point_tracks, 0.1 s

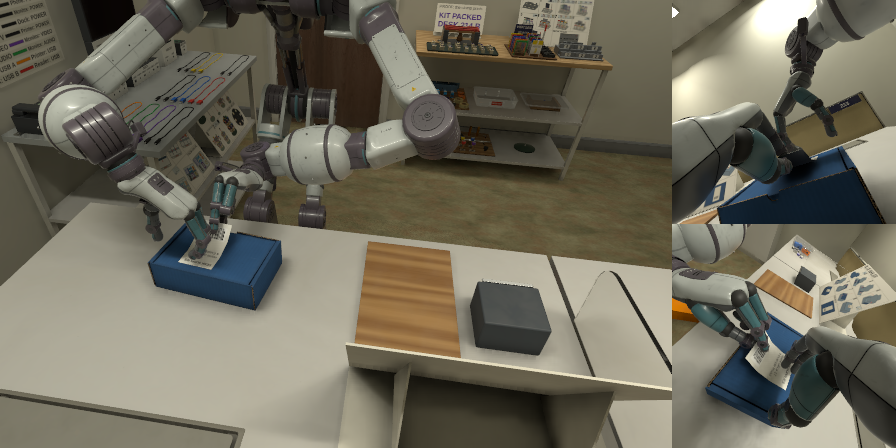R -326 33 876, -16 75 64, 95 30 -11, 69, tips 21 13 153, 30 103 155, 6 103 154. L -259 6 931, -21 93 -30, -6 29 95, 0, tips 21 -50 153, 25 -65 154, 9 -56 79. Base. Camera 681, 3 -79 -61
0: (171.4, 192.5, 0.800)
1: (156.8, 232.8, 0.881)
2: (196.1, 245.8, 0.871)
3: (0.021, 0.013, 0.153)
4: (0.030, 0.103, 0.155)
5: (0.006, 0.103, 0.154)
10: (231.9, 176.4, 0.967)
11: (217.1, 227.1, 0.941)
12: (215.2, 224.5, 0.922)
13: (0.021, -0.050, 0.153)
14: (0.025, -0.065, 0.154)
15: (0.009, -0.056, 0.079)
base: (0.000, 0.000, 0.000)

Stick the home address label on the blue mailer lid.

0: (173.6, 201.4, 0.812)
1: (159.0, 240.3, 0.893)
2: (197.8, 253.3, 0.883)
3: (0.021, 0.014, 0.153)
4: (0.030, 0.102, 0.155)
13: (0.022, -0.057, 0.151)
14: (0.026, -0.057, 0.152)
15: (0.009, -0.055, 0.079)
